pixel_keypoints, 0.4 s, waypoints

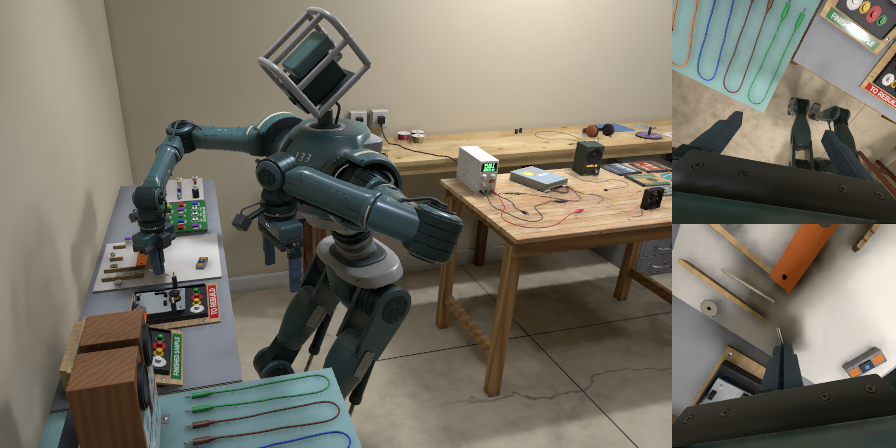R -484 124 1460, 0 91 41, 44 -37 82, 3. L -107 94 1057, 0 91 42, -49 -36 79, 110. Base. Camera 755, 0 -91 -41

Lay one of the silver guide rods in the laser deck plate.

R310517426316583431318579427 L443487500 B500500500
